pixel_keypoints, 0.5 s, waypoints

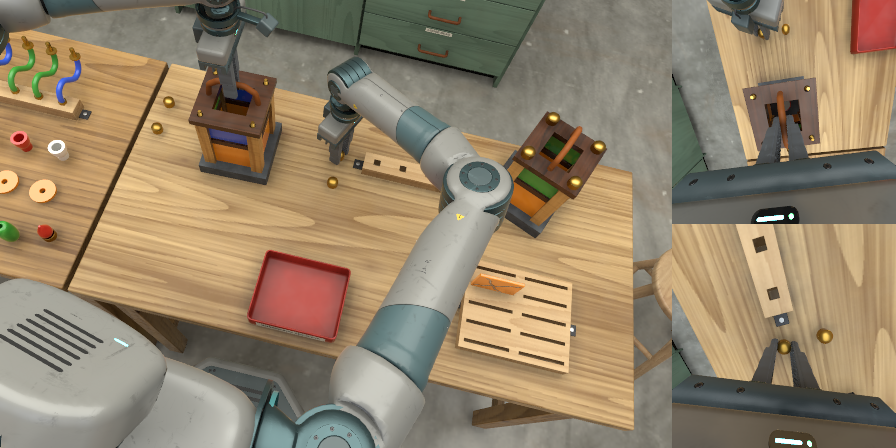R 8 -162 1208, -8 40 91, -59 72 -37, 24. L -199 -261 1000, -7 40 91, -19 89 -41, 11. Base. Camera 1053, 8 -40 -91

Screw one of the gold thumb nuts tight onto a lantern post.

R507348496505388493500397500 L388226496392311491399276501 B500500500
